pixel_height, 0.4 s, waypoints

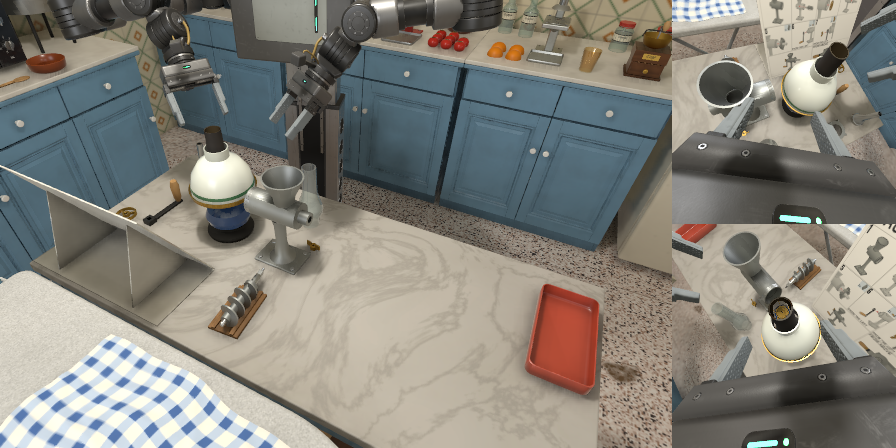R -310 459 934, 37 75 -54, -82 0 -57, 96. L -116 462 891, -62 70 -35, -49 0 87, 80. Camera 778, 1 65 76, 100 -1 0

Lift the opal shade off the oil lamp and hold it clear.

R203117309 L283128306
